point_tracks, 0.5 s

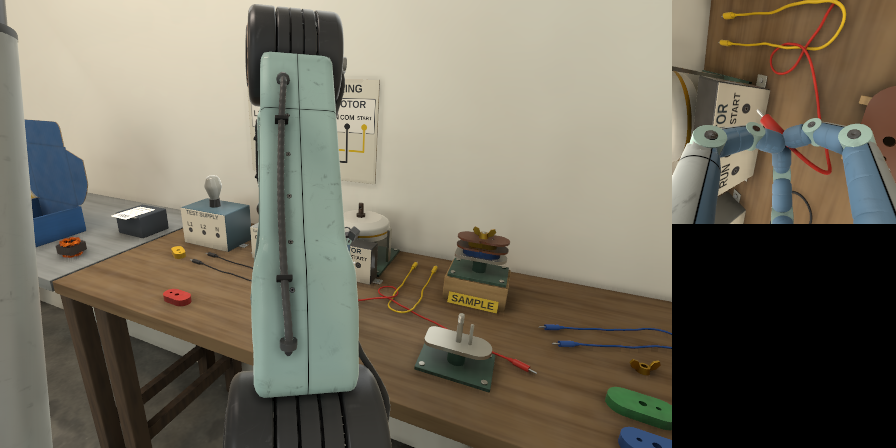R 14 102 908, 48 58 66, -57 78 -27, 2, tips 0 -8 129, 9 3 133, -9 2 133. Base. Camera 489, 1 -94 -34
0: (314.7, 238.1, 0.829)
1: (343.5, 263.0, 0.911)
2: (338.3, 270.4, 0.905)
3: (0.000, -0.008, 0.129)
4: (0.009, 0.003, 0.133)
5: (-0.009, 0.002, 0.133)
base: (0.000, 0.000, 0.000)

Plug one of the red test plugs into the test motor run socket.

0: (291.2, 241.9, 0.881)
1: (310.7, 260.9, 0.983)
2: (307.8, 268.0, 0.974)
3: (0.000, -0.003, 0.127)
4: (-0.005, -0.002, 0.122)
5: (0.005, -0.003, 0.122)
